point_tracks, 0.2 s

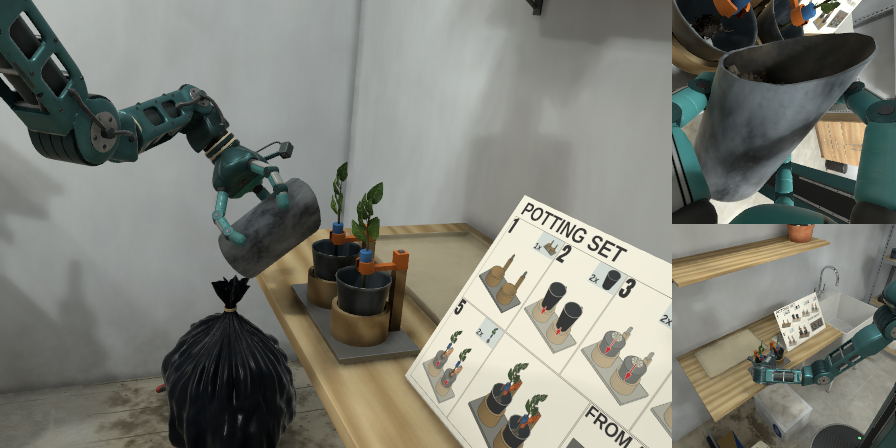R -108 -1 1019, 48 75 -45, -44 -24 -86, 103, tips 0 -74 150, 46 27 153, -44 26 153. Base. Camera 1367, 7 -94 -32
0: (237.3, 169.1, 1.073)
1: (287.0, 231.3, 1.072)
2: (246.2, 212.9, 0.966)
3: (0.000, -0.074, 0.150)
4: (0.046, 0.027, 0.153)
5: (-0.044, 0.026, 0.153)
base: (0.000, 0.000, 0.000)

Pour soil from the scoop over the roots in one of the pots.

0: (237.0, 167.9, 1.072)
1: (284.3, 229.3, 1.065)
2: (248.6, 213.2, 0.972)
3: (0.000, -0.046, 0.151)
4: (0.033, 0.019, 0.151)
5: (-0.033, 0.019, 0.151)
